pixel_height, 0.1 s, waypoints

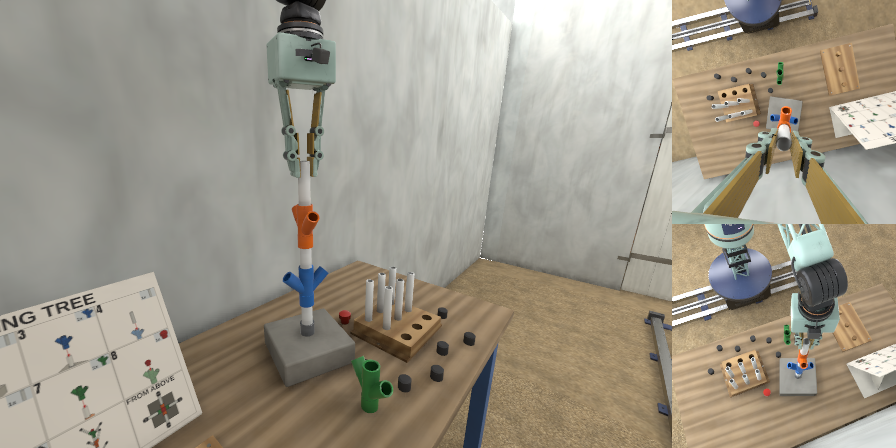R -70 57 680, 0 100 0, -89 0 -46, 25. Camera 534, 0 27 96, 100 -1 0

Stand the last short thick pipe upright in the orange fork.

R303173459500499500475
